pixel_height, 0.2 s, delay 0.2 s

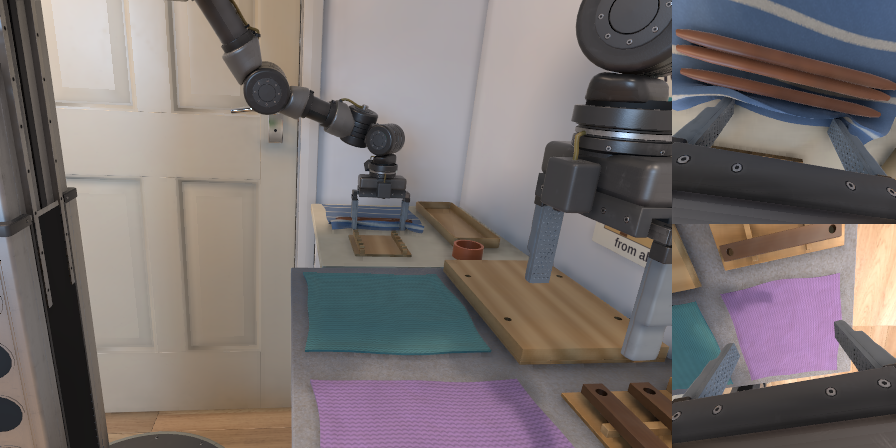R 208 155 318, 0 100 0, 15 0 -99, 110. L 121 322 1026, 0 100 0, 100 0 6, 108. Base. Camera 335, 2 30 95, 100 -5 0

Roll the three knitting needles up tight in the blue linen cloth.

R582299180 L376223010 B500500500
